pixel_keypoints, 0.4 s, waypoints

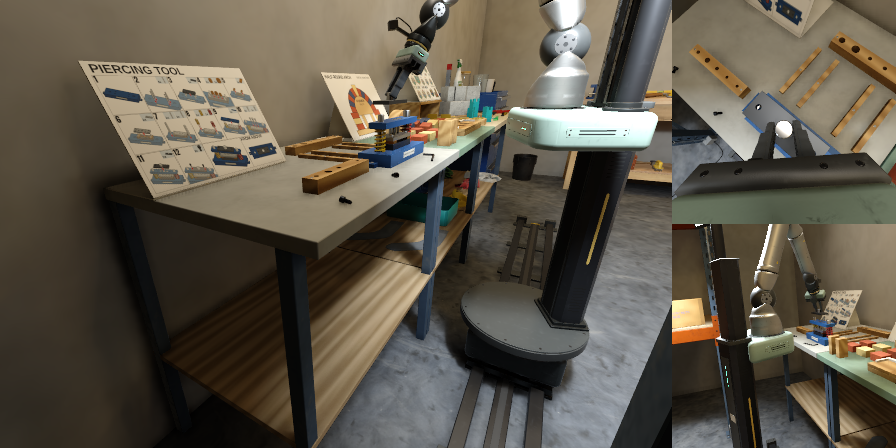R 158 -370 932, -47 86 22, -23 -36 90, 24. Base. Camera 1020, -3 -93 -38

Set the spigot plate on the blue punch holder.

R580263533560322544558321520 B500500500
